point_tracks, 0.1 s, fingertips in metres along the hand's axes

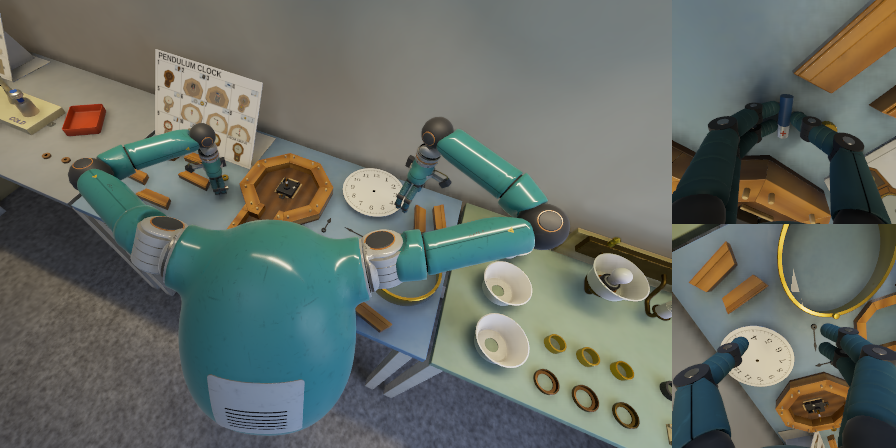R 220 -80 933, -7 57 82, -62 62 -48, 80, tips 0 -49 145, 12 48 147, -12 48 147. L -416 -133 1137, -8 56 83, -31 -80 51, 12, tips 0 16 145, 12 -13 147, -12 -14 146. Base. Camera 907, 7 -56 -82
0: (421.8, 166.8, 0.834)
1: (418.1, 186.4, 0.957)
2: (400.9, 205.8, 0.909)
3 thumb: (0.000, -0.049, 0.145)
4 index: (0.012, 0.048, 0.147)
5 middle: (-0.012, 0.048, 0.147)
10: (211.0, 162.1, 1.038)
11: (218.6, 182.8, 1.145)
12: (219.7, 189.4, 1.129)
13 thumb: (0.000, 0.016, 0.145)
14 index: (0.012, -0.013, 0.147)
15 middle: (-0.012, -0.014, 0.146)
base: (0.000, 0.000, 0.000)

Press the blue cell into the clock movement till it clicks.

0: (421.8, 166.8, 0.834)
1: (418.2, 186.3, 0.957)
2: (400.8, 205.9, 0.909)
4 index: (0.012, 0.048, 0.146)
5 middle: (-0.012, 0.048, 0.146)
10: (211.0, 162.1, 1.038)
11: (218.6, 183.1, 1.144)
12: (219.6, 189.0, 1.130)
13 thumb: (0.000, 0.017, 0.145)
14 index: (0.012, -0.012, 0.146)
15 middle: (-0.012, -0.009, 0.146)
